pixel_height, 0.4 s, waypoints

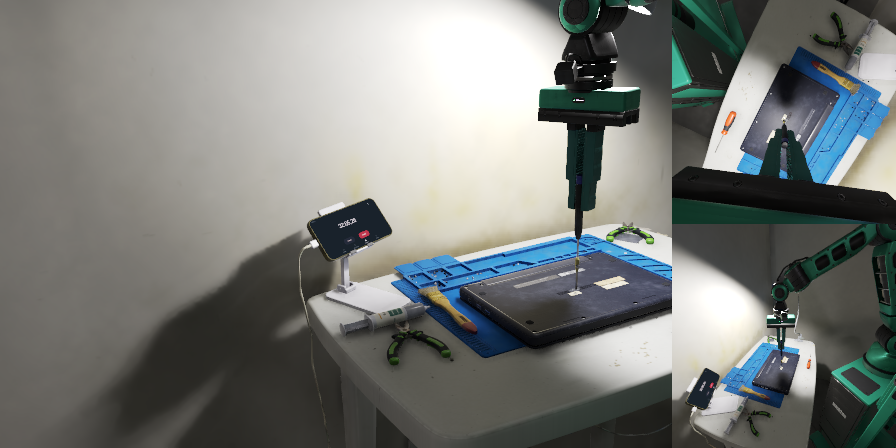R 345 285 887, -2 100 -2, -65 0 76, 9. Camera 460, -3 31 95, 100 8 0

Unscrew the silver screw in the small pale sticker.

R583200175500597500491
